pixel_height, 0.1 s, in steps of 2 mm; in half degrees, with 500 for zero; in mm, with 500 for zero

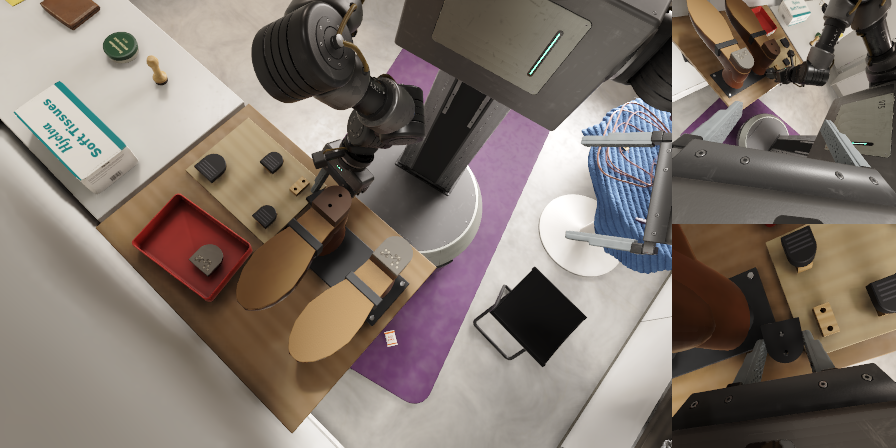R 32 855 363, -38 88 -30, -63 -1 78, 50. L 350 483 226, -65 67 37, 11 -39 91, 110. Camera 1686, 6 94 33, 100 -6 0

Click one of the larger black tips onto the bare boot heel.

R321188427500497500491 L585188602500500500500
